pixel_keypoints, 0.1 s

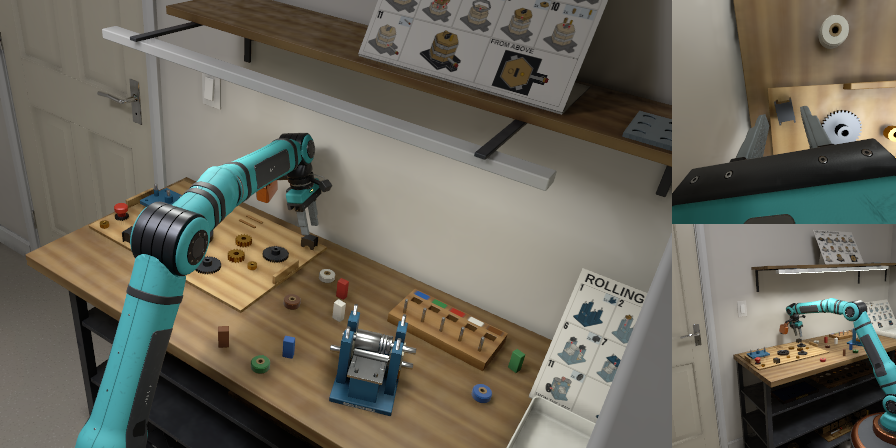R -72 5 1748, 14 89 43, -42 45 -79, 45. Base. Camera 1014, 9 -84 -53

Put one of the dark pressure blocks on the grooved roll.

R466454507477504507467520507 B500500500
